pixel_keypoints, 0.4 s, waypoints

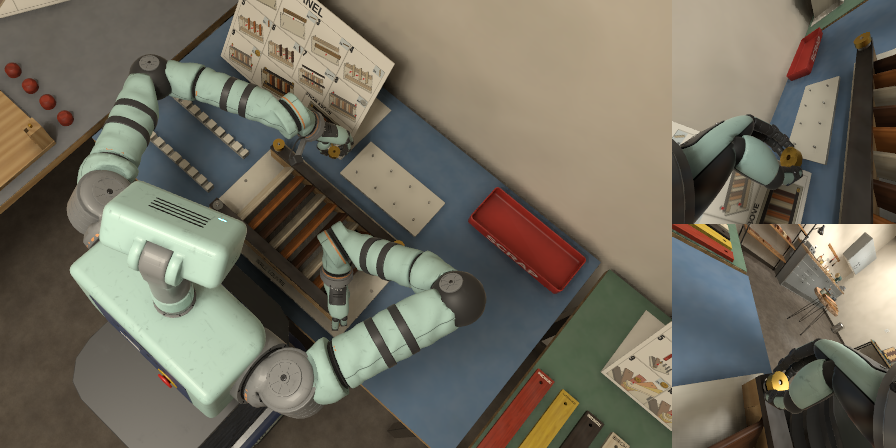R 6 188 1408, -5 31 95, -4 95 -32, 20, tips 13 23 104, 21 55 105, 5 55 105. L -5 -165 1487, -5 31 95, -98 16 -10, 20, tips 13 -23 104, 20 -56 105, 6 -55 105. Base. Camera 2305, 5 -32 -95

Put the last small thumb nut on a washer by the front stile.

R505612501502620499501638502t501513497i499494498m500494498 L467373492461405494471410490t501487496i499508498m500505498
